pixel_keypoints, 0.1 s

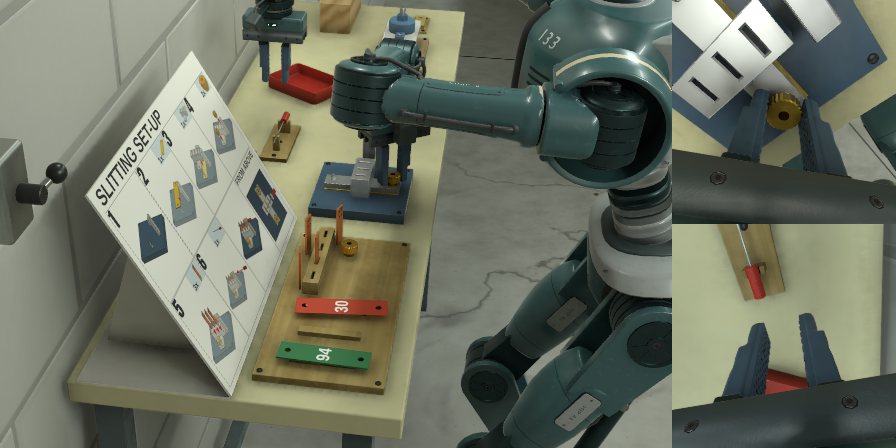R -113 -278 1970, -2 86 52, -99 -10 13, 25. L 94 -82 1772, -1 86 52, 89 -22 39, 26. Base. Camera 891, 1 -86 -52

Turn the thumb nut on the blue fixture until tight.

R438185500451278500427275500 L558329500565422500545431500
